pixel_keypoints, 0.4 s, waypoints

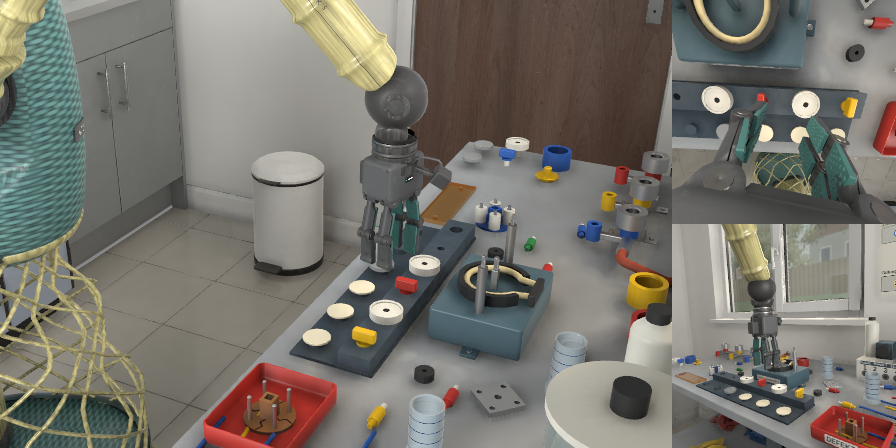R 80 34 1331, -1 90 44, -63 34 -70, 54. Camera 747, 1 -90 -45

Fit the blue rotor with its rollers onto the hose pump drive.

R603371580613465575584487580
